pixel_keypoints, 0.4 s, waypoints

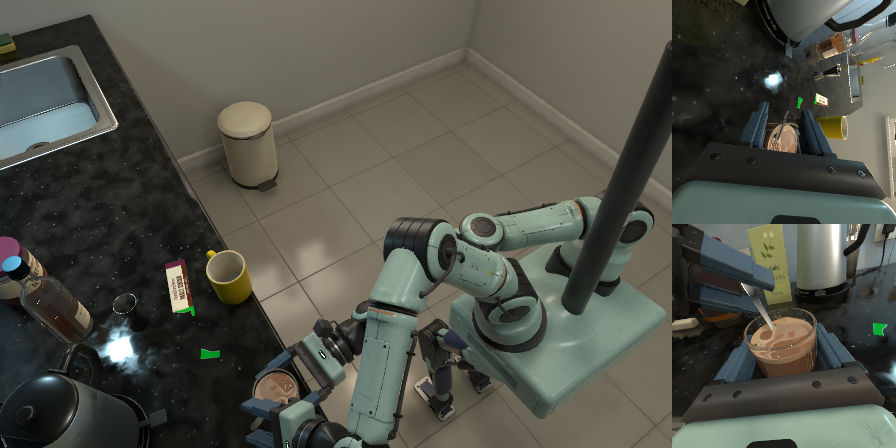R -107 309 847, -79 56 -25, -60 -63 49, 79. L -132 321 772, -74 4 67, -13 -99 -8, 44. Camera 910, 0 -61 -79

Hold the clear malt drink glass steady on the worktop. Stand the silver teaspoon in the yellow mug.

R493693500454788502426725498 L470821500418783502419801498
